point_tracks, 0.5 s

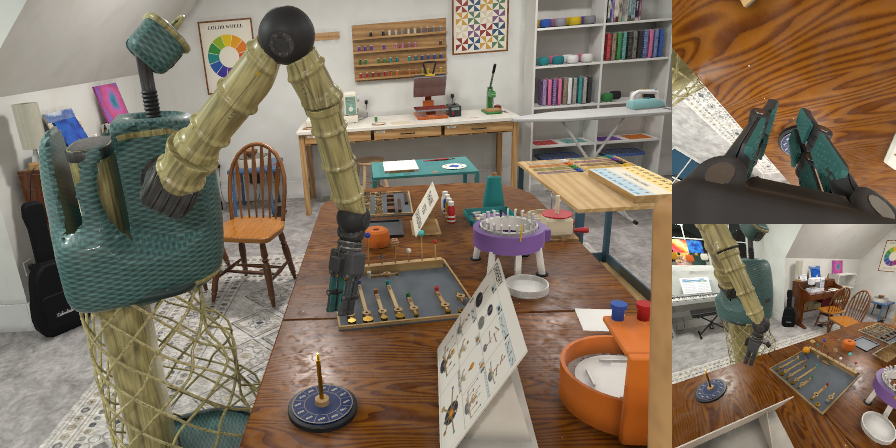R 12 213 1405, -14 99 8, 74 16 -65, 27. Base. Camera 1560, -8 -94 -32
0: (346.4, 259.7, 1.396)
1: (333.0, 303.1, 1.420)
2: (346.6, 307.8, 1.390)
base: (0.000, 0.000, 0.000)

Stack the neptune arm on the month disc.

0: (350.7, 251.1, 1.503)
1: (343.7, 292.4, 1.531)
2: (359.6, 293.7, 1.515)
